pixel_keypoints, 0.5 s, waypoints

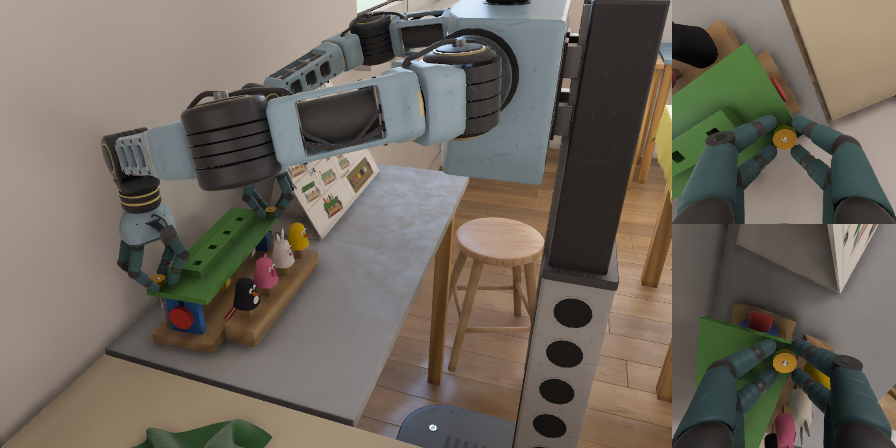R -135 -33 1149, 3 89 46, 100 -3 0, 15, tips 19 -16 131, 19 15 131, -19 16 131, -19 -16 131. L -298 89 933, 3 88 47, -74 34 -58, 15, tips 18 16 131, 19 -16 131, -19 -15 131, -19 15 131. Base. Camera 631, -3 -88 -47

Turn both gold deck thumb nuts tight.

R429393500432478493436472507t500510500i500491500m500491500r500507500 L308482499322583501322573498t500490500i500509500m500507500r500491500 B500500500
